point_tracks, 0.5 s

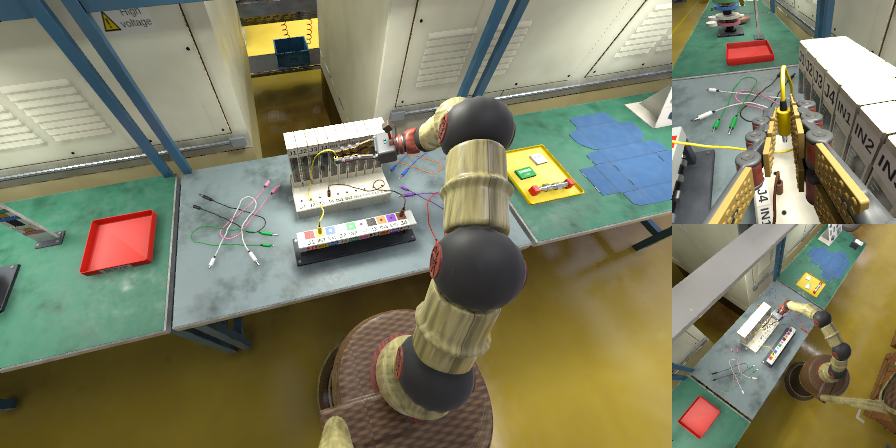R 16 -220 915, -96 16 23, -2 -87 50, 12. Base. Camera 924, 0 -52 -86
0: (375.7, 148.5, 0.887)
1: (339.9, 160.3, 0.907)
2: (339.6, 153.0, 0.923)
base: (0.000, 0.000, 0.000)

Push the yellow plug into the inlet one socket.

0: (373.9, 175.4, 1.005)
1: (342.0, 184.7, 1.019)
2: (341.5, 178.9, 1.032)
